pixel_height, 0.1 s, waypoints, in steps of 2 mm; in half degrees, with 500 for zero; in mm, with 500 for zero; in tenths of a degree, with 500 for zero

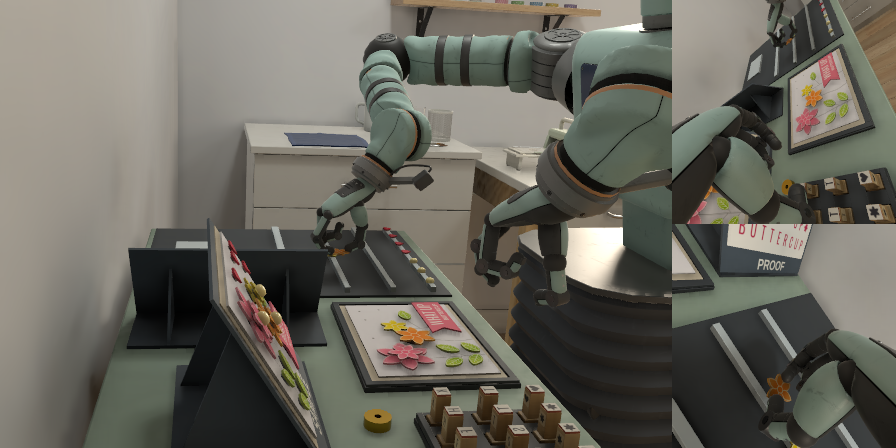R 21 321 1018, 0 100 0, -91 0 -41, 9, tips 14 24 90, 15 53 92, 5 37 57. L 169 218 594, 0 100 0, 61 0 -79, 25, tips 13 -13 91, 13 -65 92, 6 -36 63. Base. Camera 1152, 1 26 97, 100 -5 0

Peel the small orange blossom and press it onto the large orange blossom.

R346257420499500499497t500500500i500497499m500500500 L513297467500500500501t501500500i500500500m500500500 B500501500
